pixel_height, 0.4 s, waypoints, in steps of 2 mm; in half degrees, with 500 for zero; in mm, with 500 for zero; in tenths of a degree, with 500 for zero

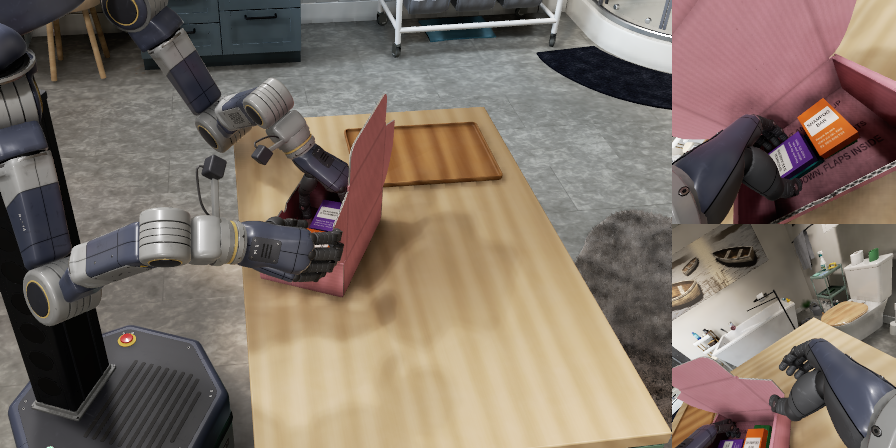R -21 722 925, 45 42 79, 87 0 -50, 39, tips 15 20 124, 21 74 126, 4 74 125, -13 75 122, -28 77 109. L -8 884 1175, 0 100 1, -95 0 32, 61, tips 15 -9 124, 21 -85 126, 4 -86 125, -13 -86 122, -28 -92 108. Base. Camera 1783, 1 61 79, 100 -1 0

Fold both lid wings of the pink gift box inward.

R316230530500500500499t500500500i500500500r500500500l499500500 L326212453499500500501t500500500i500501500m500500500r500500500l499502500 B500500500
